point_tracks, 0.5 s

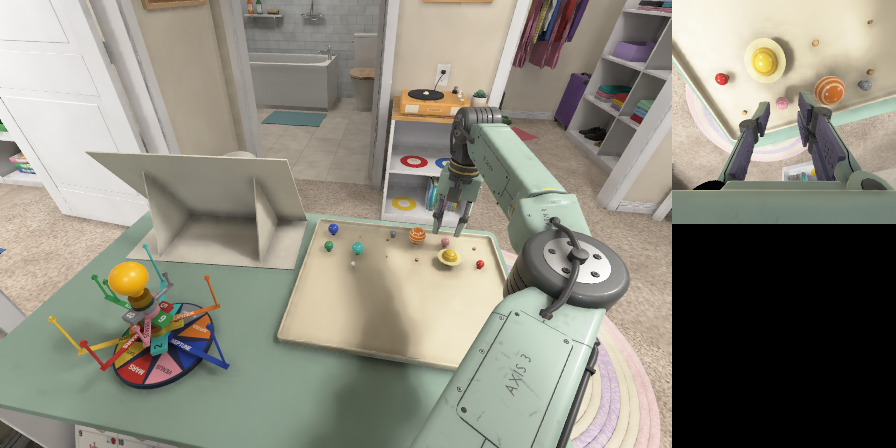R 270 6 745, 0 80 60, -87 -29 39, 36. Base. Camera 532, 0 -79 -61
0: (459.4, 181.4, 0.674)
1: (459.1, 228.8, 0.735)
2: (435.6, 222.0, 0.756)
base: (0.000, 0.000, 0.000)

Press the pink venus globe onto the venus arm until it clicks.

0: (460.8, 183.6, 0.682)
1: (460.7, 230.0, 0.744)
2: (437.4, 223.2, 0.765)
